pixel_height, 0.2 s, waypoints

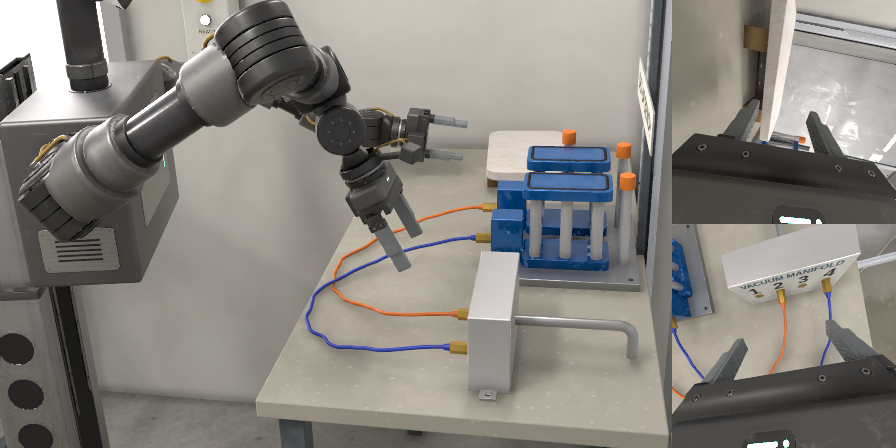R 72 607 1314, 44 89 -10, -22 0 -98, 110. L 235 685 2024, 97 14 -18, 12 -99 -8, 67. Base. Camera 771, -2 40 92, 100 6 0

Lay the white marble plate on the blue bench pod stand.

R405243167500500500500 L464143075493499496500 B500500500
